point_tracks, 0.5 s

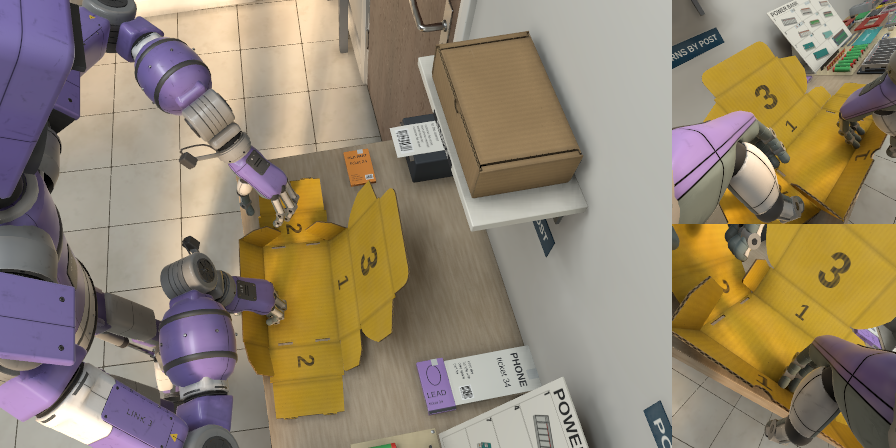R -157 161 1276, -11 48 87, 99 -6 16, 42, tips 15 18 124, 20 73 125, 4 77 124, -13 76 121. L -135 -17 1269, -3 65 76, -92 -32 23, 44, tips 16 -17 124, 21 -75 125, 4 -77 125, -12 -80 122. Base. Camera 1214, -2 -48 -88
0: (252.4, 282.2, 1.172)
1: (235.8, 309.3, 1.271)
2: (268.8, 306.5, 1.281)
3: (0.015, 0.018, 0.124)
4: (0.020, 0.073, 0.125)
5: (0.004, 0.077, 0.124)
6: (-0.013, 0.076, 0.121)
10: (260.1, 168.9, 1.177)
11: (248.7, 208.6, 1.276)
12: (278.7, 219.1, 1.261)
13: (0.016, -0.017, 0.124)
14: (0.021, -0.075, 0.125)
15: (0.004, -0.077, 0.125)
16: (-0.012, -0.080, 0.122)
base: (0.000, 0.000, 0.000)

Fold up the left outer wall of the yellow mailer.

0: (248.7, 284.9, 1.178)
1: (224.1, 313.1, 1.275)
2: (277.4, 308.2, 1.288)
3: (0.015, 0.007, 0.124)
4: (0.023, 0.107, 0.123)
5: (0.003, 0.101, 0.125)
6: (-0.013, 0.086, 0.121)
10: (251.4, 179.1, 1.165)
11: (240.4, 213.2, 1.271)
12: (275.3, 222.3, 1.260)
13: (0.014, -0.014, 0.124)
14: (0.021, -0.080, 0.125)
15: (0.004, -0.080, 0.125)
16: (-0.013, -0.081, 0.122)
